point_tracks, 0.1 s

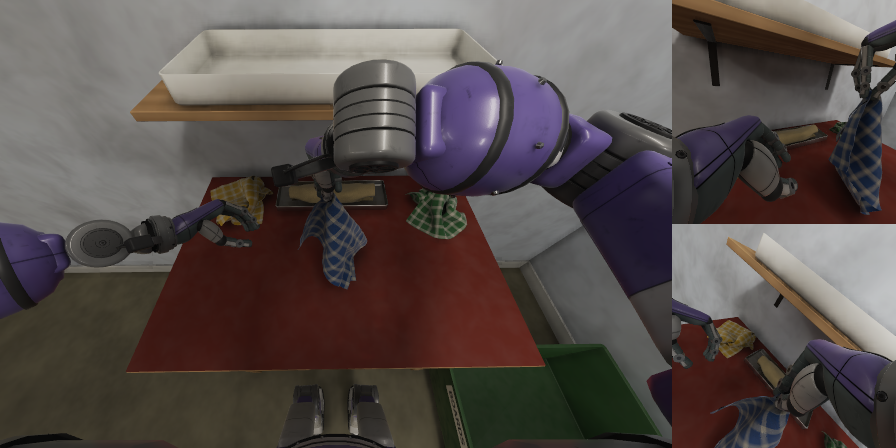R -21 -58 401, -2 53 84, -33 -80 50, 0, tips 13 37 125, 21 48 125, 4 49 126, -12 47 122. L -188 21 485, 68 44 59, -16 87 -46, 25, tips 15 -27 124, 21 -66 125, 4 -67 125, -13 -67 122. Base. Head 0 54. Camera 568, 0 -58 -81
0: (321.0, 131.4, 0.299)
1: (324.8, 194.6, 0.396)
2: (321.5, 186.4, 0.406)
3: (0.013, 0.037, 0.125)
4: (0.021, 0.048, 0.125)
5: (0.004, 0.049, 0.126)
6: (-0.012, 0.047, 0.122)
10: (189.4, 205.8, 0.413)
11: (244.7, 242.0, 0.474)
12: (251.7, 223.6, 0.495)
13: (0.015, -0.027, 0.124)
14: (0.021, -0.066, 0.125)
15: (0.004, -0.067, 0.125)
16: (-0.013, -0.067, 0.122)
base: (0.000, 0.000, 0.000)
head: (-0.001, 0.949)

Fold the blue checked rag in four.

0: (319.5, 131.0, 0.300)
1: (323.7, 194.5, 0.396)
2: (321.6, 186.1, 0.406)
3: (0.016, 0.049, 0.121)
4: (0.020, 0.041, 0.122)
5: (0.004, 0.044, 0.124)
10: (186.6, 204.5, 0.407)
11: (244.4, 240.0, 0.467)
12: (250.9, 221.3, 0.488)
16: (-0.012, -0.067, 0.122)
head: (-0.002, 0.947)
